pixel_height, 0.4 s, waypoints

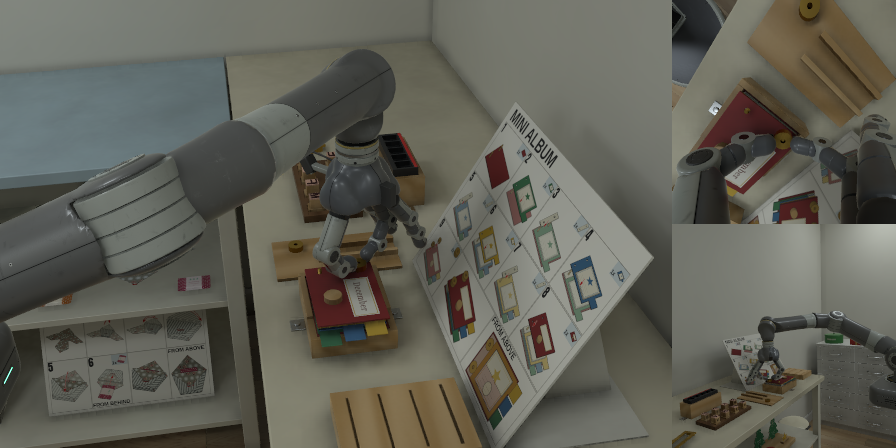R 14 686 1024, 0 100 0, 68 0 73, 16, tips 0 -22 158, 30 110 169, 0 18 160, -30 108 169. Base. Camera 746, -2 52 86, 100 3 0

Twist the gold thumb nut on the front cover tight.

R358262059500515500485t500509496i500500500m500487494r500489505 B500500500
